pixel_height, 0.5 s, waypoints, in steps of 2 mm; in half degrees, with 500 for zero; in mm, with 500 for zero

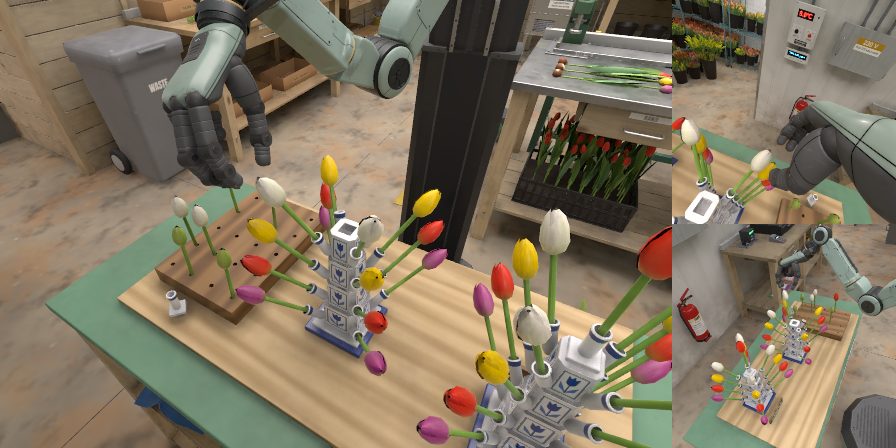R -122 250 408, 27 94 -21, -55 -3 -84, 42, tips 19 26 148, 31 87 150, 8 87 150, -13 48 79. Camera 1431, -1 66 76, 100 2 0

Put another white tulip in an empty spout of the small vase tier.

R202185534515560525501t500500500i500500500m500500500r500500500
